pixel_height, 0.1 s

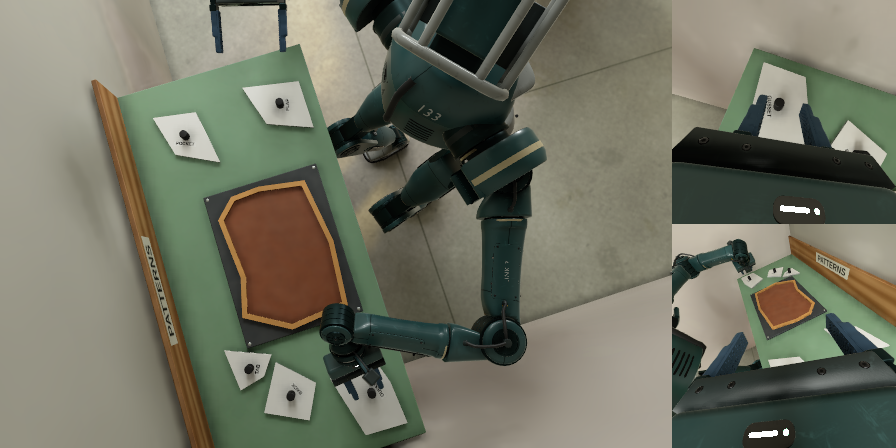R -151 902 446, 2 39 -92, -100 3 -1, 110. L 78 1074 -222, 31 66 -69, -92 1 -40, 46. Base. Camera 1154, 1 99 11, 100 -1 0

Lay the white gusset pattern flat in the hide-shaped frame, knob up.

R250045252 L367387076501493500500 B500500500
